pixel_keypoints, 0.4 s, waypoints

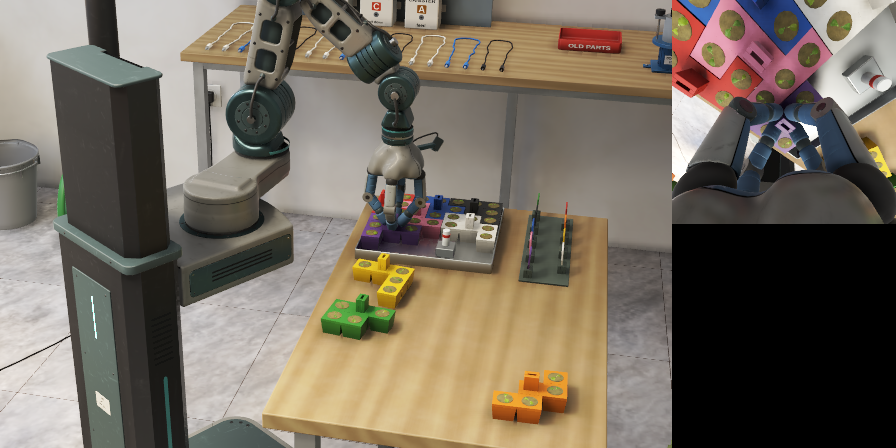R 113 -13 2088, -1 91 42, -22 41 -88, 18, tips 0 -15 157, 14 0 157, 0 21 157, -16 0 157. Base. Camera 1740, 1 -90 -43

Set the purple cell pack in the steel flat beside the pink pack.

R559397497560473503554492493t500483500i517500500m500515500r485500500 B501500500
